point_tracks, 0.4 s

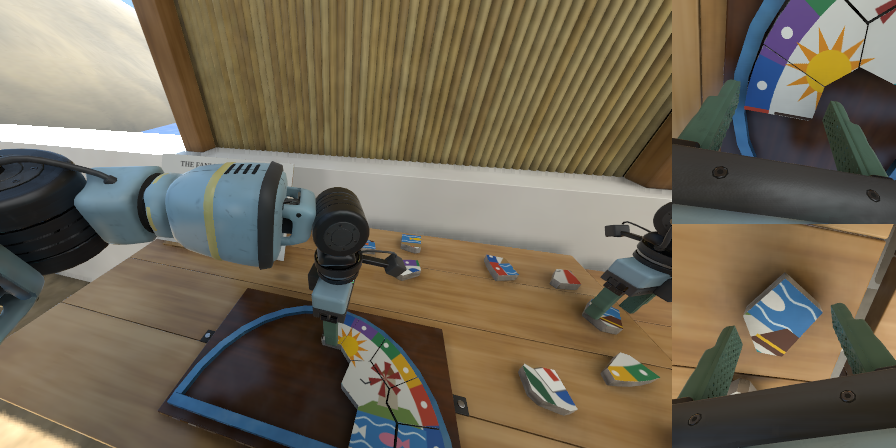R 554 169 448, 0 84 54, 99 -9 13, 75. L 3 170 406, 0 84 55, -26 53 -81, 70. Base. Camera 426, 0 -84 -55
0: (658.4, 263.1, 0.383)
1: (591.6, 310.8, 0.442)
2: (630.9, 304.5, 0.454)
10: (337.2, 268.8, 0.340)
11: (329.7, 340.2, 0.370)
12: (342.5, 296.9, 0.442)
base: (0.000, 0.000, 0.000)

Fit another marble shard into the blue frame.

0: (654.2, 266.0, 0.388)
1: (596.6, 311.5, 0.450)
2: (619.9, 307.6, 0.457)
10: (288.8, 246.7, 0.308)
11: (283.2, 340.5, 0.320)
12: (306.8, 274.1, 0.427)
